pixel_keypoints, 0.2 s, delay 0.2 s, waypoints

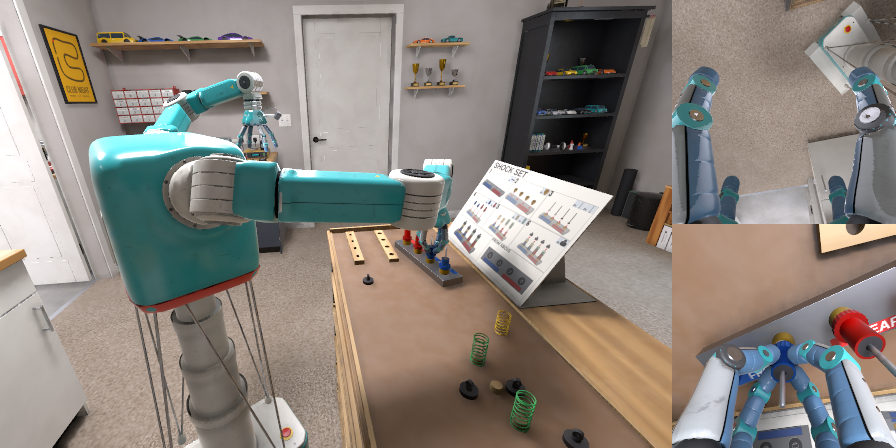R 267 67 863, 4 93 37, 79 -25 56, 14, tips 0 -14 122, 13 0 122, 0 13 122, -14 0 122. L -287 -283 1128, 3 93 36, 61 27 -74, 126, tips 0 73 123, 73 0 123, 0 -73 123, -73 0 123. Base. Camera 1327, -4 -93 -37

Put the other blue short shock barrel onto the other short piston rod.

R597472498591534503595531494t500511494i483501491m500483490r516501491 L417332499430386500413381500 B500500500
